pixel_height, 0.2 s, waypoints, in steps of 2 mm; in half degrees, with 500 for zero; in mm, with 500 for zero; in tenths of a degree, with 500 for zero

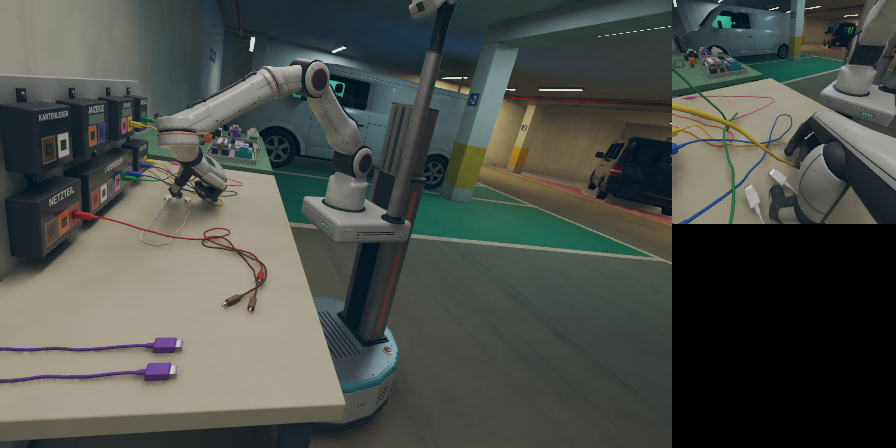R -385 337 1049, -41 84 34, 64 1 77, 37, tips 21 26 165, 21 107 167, 9 61 105, -14 57 94, -30 55 85. Base. Camera 1210, 6 31 95, 98 -18 0

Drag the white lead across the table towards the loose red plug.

R193192440500500500501t501499500i500500500m500500500r500500500l500500500
